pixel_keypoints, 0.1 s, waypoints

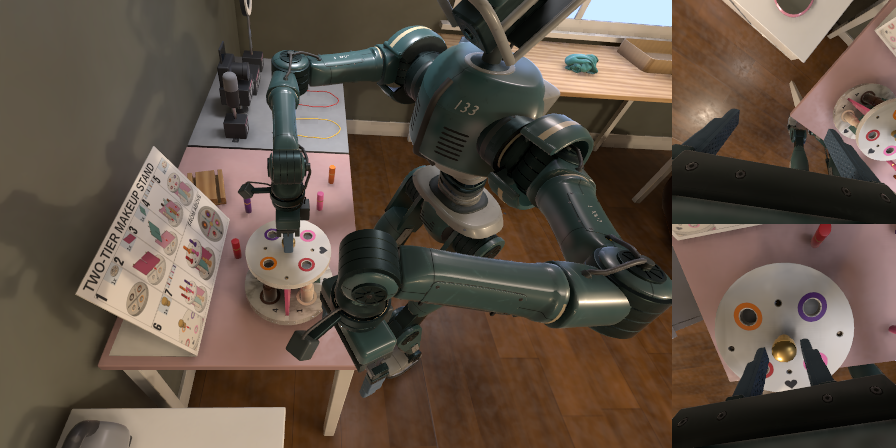R -108 34 824, -8 67 74, -10 -75 66, 42. L 17 183 527, -8 67 74, -45 -69 57, 110. Base. Camera 836, 8 -67 -74

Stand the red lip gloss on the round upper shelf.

R442447487444519491444491486 L521625504 B500500500
